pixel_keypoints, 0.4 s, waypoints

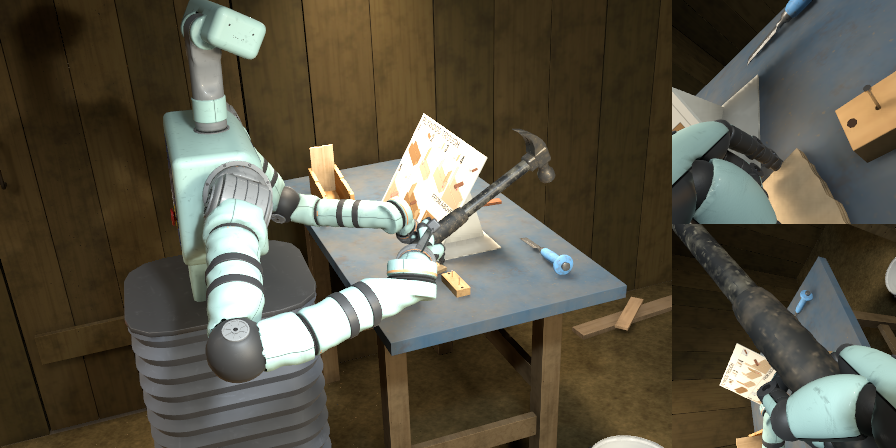R 140 -2 1381, -29 -65 70, 69 36 63, 0, tips 33 56 80, 18 29 62, -2 29 60. L 239 112 1990, 8 90 42, -81 31 -50, 46, tips 13 1 105, 13 -78 106, 5 -36 57. Base. Camera 973, -8 -90 -42

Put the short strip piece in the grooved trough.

R604565500573493500581499500t497507496i500498491m499502491 L586501496581569498595559494t501480501i501521500m500500497 B500500500
